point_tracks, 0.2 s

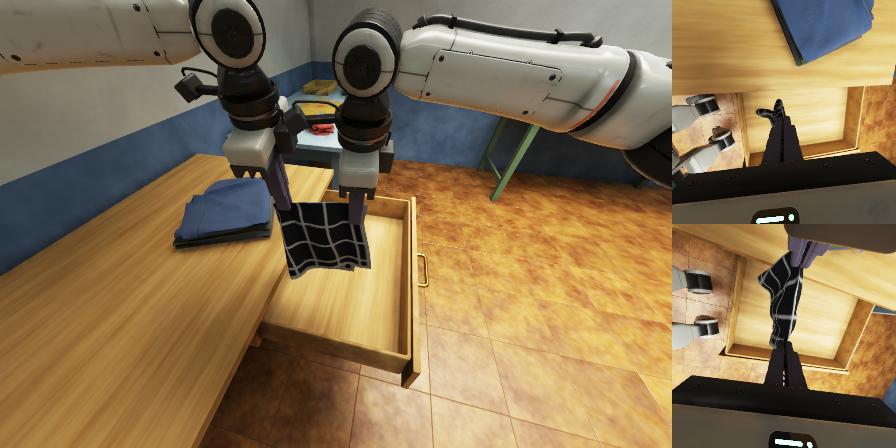R 37 -16 431, 2 59 81, 12 -81 58, 3. L -99 -42 427, 2 58 81, 12 -81 57, 2. Base. Head 0 42. Camera 1287, 0 -74 -67
0: (358.4, 165.4, 0.334)
1: (353.9, 219.7, 0.424)
2: (354.7, 210.3, 0.438)
10: (265.6, 146.9, 0.329)
11: (284.5, 196.6, 0.433)
12: (281.5, 205.2, 0.421)
base: (0.000, 0.000, 0.000)
head: (-0.002, 0.734)

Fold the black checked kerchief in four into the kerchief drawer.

0: (357.9, 165.3, 0.334)
1: (353.7, 219.0, 0.425)
2: (354.5, 210.9, 0.437)
10: (264.7, 146.5, 0.329)
11: (283.9, 196.5, 0.432)
12: (281.1, 204.7, 0.421)
base: (0.000, 0.000, -0.059)
